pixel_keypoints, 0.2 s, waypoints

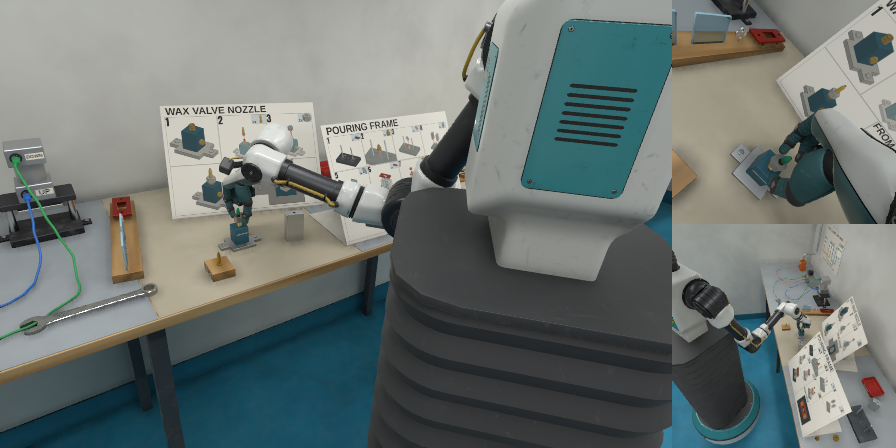R -230 -19 1041, -5 89 46, -75 -34 57, 16, tips 15 25 124, 15 68 126, 6 44 72, -10 40 64, -21 39 58. Base. Camera 1382, 5 -88 -47

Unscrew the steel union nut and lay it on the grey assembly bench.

R399415499403490498401482502t500499500i500499500m500499502r500500502l500500501 B500500500
